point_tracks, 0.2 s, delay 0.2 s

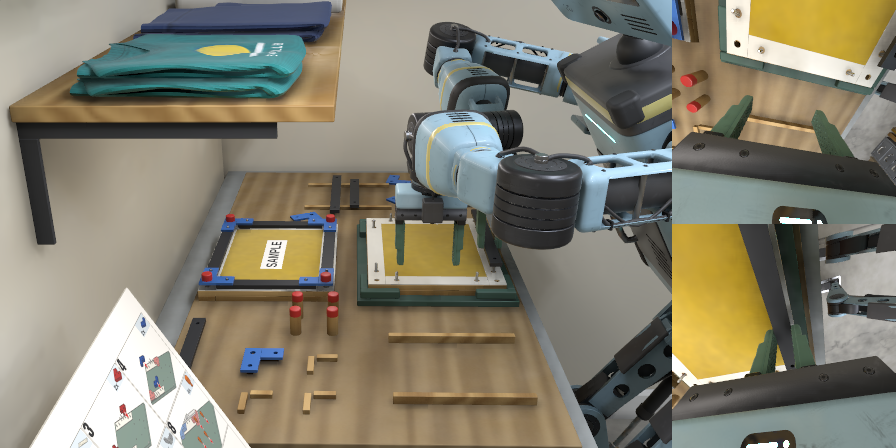R 284 31 1394, 1 93 36, 100 0 -2, 21. L 152 54 1244, 0 92 38, 100 1 -3, 80. Base. Camera 655, -1 -92 -39
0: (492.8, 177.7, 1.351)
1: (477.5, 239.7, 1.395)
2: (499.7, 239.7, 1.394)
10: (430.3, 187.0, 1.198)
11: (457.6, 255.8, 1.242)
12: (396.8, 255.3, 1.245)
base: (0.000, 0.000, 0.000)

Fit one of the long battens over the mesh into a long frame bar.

0: (492.2, 183.0, 1.355)
1: (482.6, 244.7, 1.398)
2: (493.4, 244.7, 1.398)
